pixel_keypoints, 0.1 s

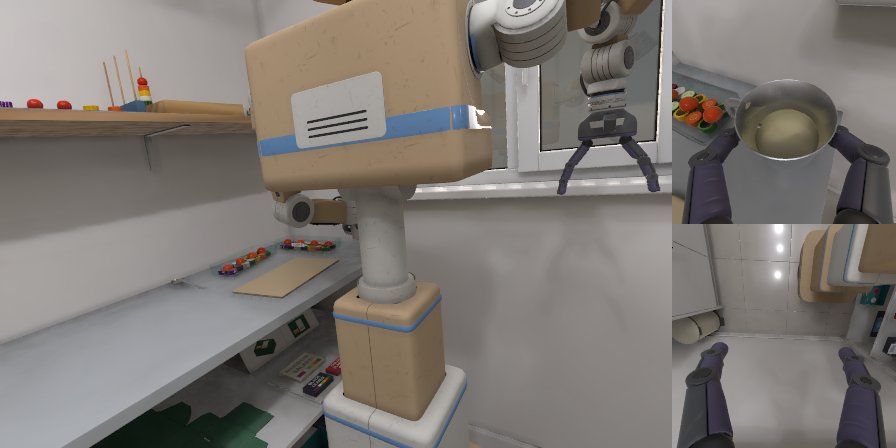R 542 -76 717, 11 98 18, -81 -1 58, 126, tips 0 -74 146, 0 74 147. L 98 17 1384, 18 32 93, 98 -9 -17, 81, tips 0 52 146, 0 -46 147. Base. Camera 381, -12 -98 -18

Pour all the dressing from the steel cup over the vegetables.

L520485499535500500512502498t500474498i500537493 B500500500
